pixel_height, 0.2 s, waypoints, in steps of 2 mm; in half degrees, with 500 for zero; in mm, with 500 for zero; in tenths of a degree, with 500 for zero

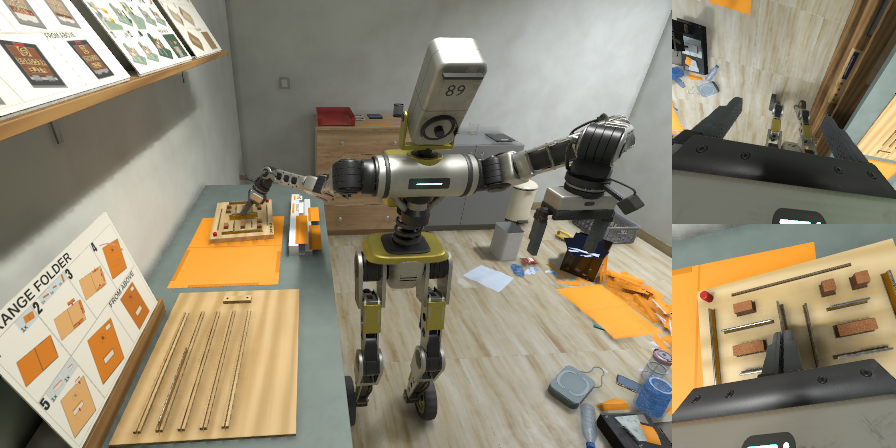R -384 706 1384, -59 80 -12, -19 1 98, 3. L 455 377 609, 0 100 0, -100 0 -9, 110. Base. Camera 1603, 1 48 88, 100 -2 0

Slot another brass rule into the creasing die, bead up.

R243212447500500500497 L561246613
